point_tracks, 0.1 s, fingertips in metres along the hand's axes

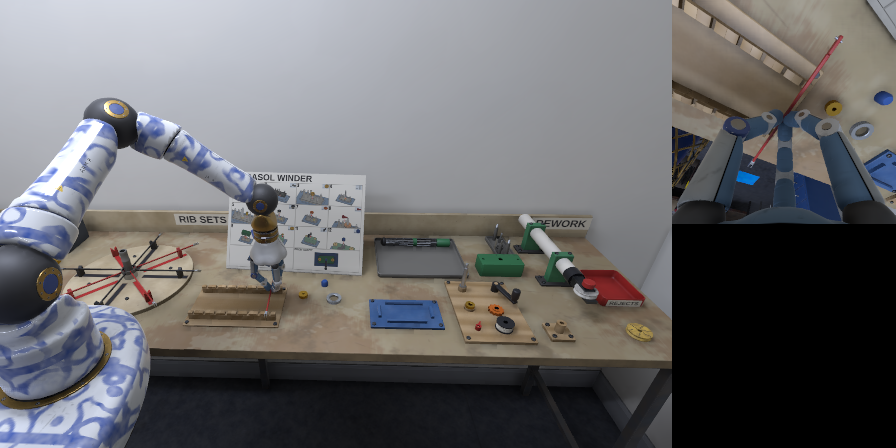R -167 163 978, 1 87 49, 100 -1 0, 0, tips 0 -9 147, 5 5 146, -5 5 146. Base. Camera 681, -1 -87 -49
0: (266.8, 246.5, 0.920)
1: (267.7, 284.9, 0.979)
2: (275.3, 284.8, 0.978)
3 thumb: (0.000, -0.009, 0.147)
4 index: (0.005, 0.005, 0.146)
5 middle: (-0.005, 0.005, 0.146)
base: (0.000, 0.000, 0.000)

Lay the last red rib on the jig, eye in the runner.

0: (258.4, 225.3, 0.898)
1: (258.2, 266.4, 0.955)
2: (269.3, 265.5, 0.958)
3 thumb: (0.000, 0.007, 0.137)
4 index: (-0.012, -0.007, 0.132)
5 middle: (0.013, -0.007, 0.132)
